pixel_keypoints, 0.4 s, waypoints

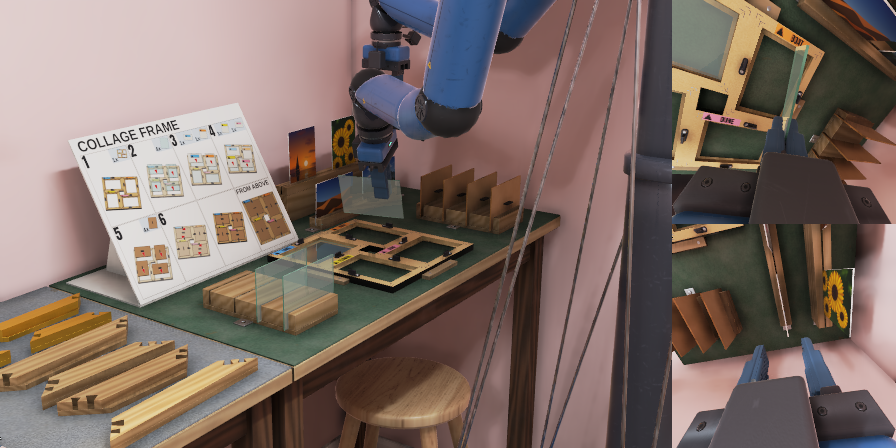R 109 -269 2145, 0 95 30, -80 -18 57, 43. L 91 -66 1902, 13 81 57, 35 -58 74, 6. Base. Camera 614, -1 -95 -30

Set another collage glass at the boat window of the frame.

R549235500 L541380506549453505546462508 B500500500
